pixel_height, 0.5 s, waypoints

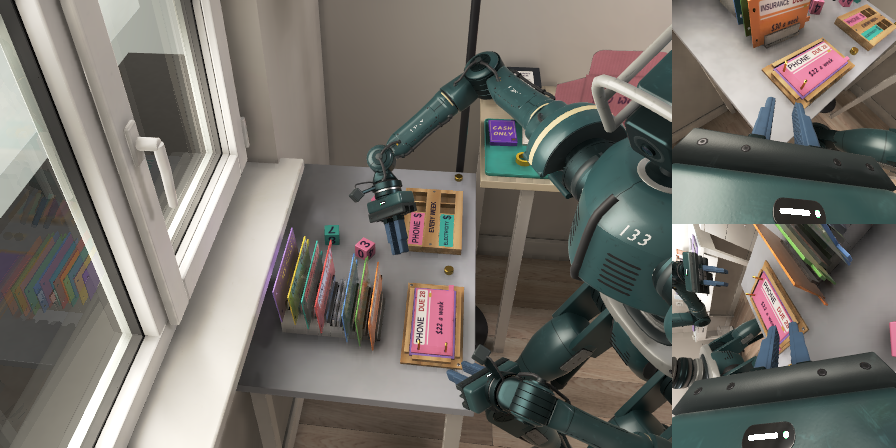R 91 1069 1074, 16 63 -76, -65 65 40, 15. L 186 1091 755, -43 57 70, 85 0 52, 25. Base. Camera 1161, -3 68 74, 100 5 0

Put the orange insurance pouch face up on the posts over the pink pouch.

R382245100487481559500 L459371070 B500500500
